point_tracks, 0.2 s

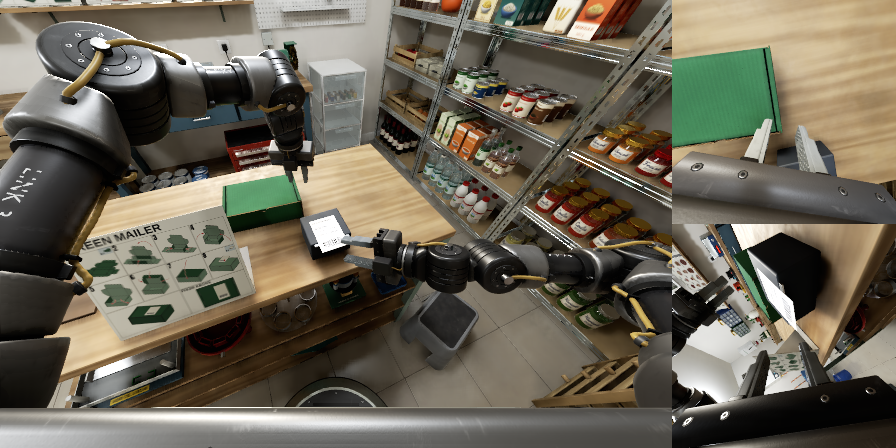R 30 61 526, -86 -10 50, 15 89 44, 42. L -113 -138 671, 1 49 87, 100 4 -3, 33. Base. Head 0 49. Camera 1420, 0 -66 -75
0: (398.8, 257.9, 0.466)
1: (346.0, 237.5, 0.513)
2: (349.3, 259.5, 0.540)
10: (289.7, 145.2, 0.567)
11: (306.0, 177.1, 0.671)
12: (288.4, 176.5, 0.672)
base: (0.000, 0.000, 0.000)
head: (0.000, 0.848)

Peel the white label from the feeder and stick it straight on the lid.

0: (397.8, 262.2, 0.477)
1: (346.2, 241.8, 0.524)
2: (349.5, 263.1, 0.551)
10: (289.7, 145.2, 0.566)
11: (306.0, 177.1, 0.670)
12: (288.3, 176.5, 0.672)
head: (-0.001, 0.847)
